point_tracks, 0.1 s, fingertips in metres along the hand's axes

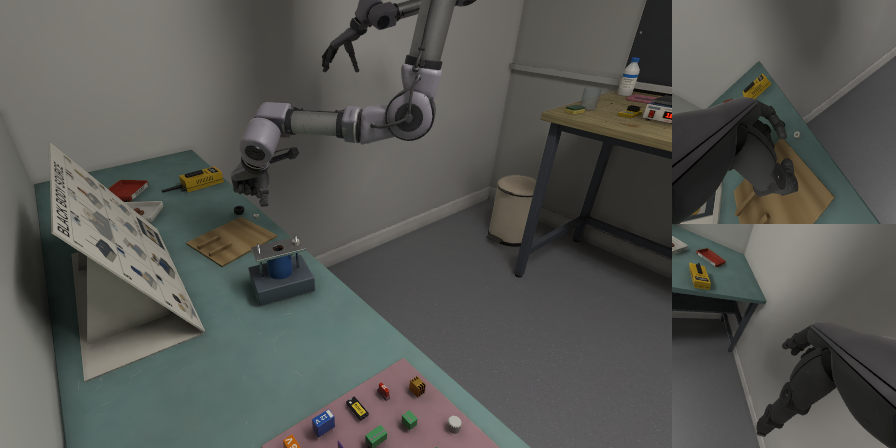R 18 -563 1484, 2 86 51, -97 -11 23, 96, tips 15 -12 123, 26 105 124, 5 106 125, -16 106 122, -40 102 103. L -198 -57 1056, 3 86 51, 52 42 -74, 16, tips 16 -24 109, 23 -68 110, 5 -43 74, -11 -40 66, -27 -38 60. Base. Camera 564, -2 -86 -51
0: (339.4, 31.2, 1.423)
1: (355.7, 68.0, 1.471)
2: (324.6, 67.2, 1.498)
3 thumb: (0.015, -0.012, 0.123)
4 index: (0.026, 0.105, 0.124)
5 middle: (0.005, 0.106, 0.125)
6 ring: (-0.016, 0.106, 0.122)
7 little: (-0.040, 0.102, 0.103)
10: (252.0, 157.1, 0.995)
11: (260.8, 203.7, 1.042)
12: (255.5, 198.3, 1.069)
13 thumb: (0.016, -0.024, 0.109)
14 index: (0.023, -0.068, 0.110)
15 middle: (0.005, -0.043, 0.074)
16 ring: (-0.011, -0.040, 0.066)
17 little: (-0.027, -0.038, 0.060)
base: (0.000, 0.000, 0.000)

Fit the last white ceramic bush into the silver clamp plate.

0: (339.4, 31.2, 1.423)
1: (355.6, 68.0, 1.471)
2: (324.6, 67.2, 1.498)
10: (247.6, 155.9, 1.036)
11: (256.6, 200.5, 1.085)
12: (250.3, 195.7, 1.110)
13 thumb: (0.015, -0.024, 0.108)
14 index: (0.023, -0.069, 0.110)
15 middle: (0.005, -0.043, 0.075)
16 ring: (-0.011, -0.040, 0.065)
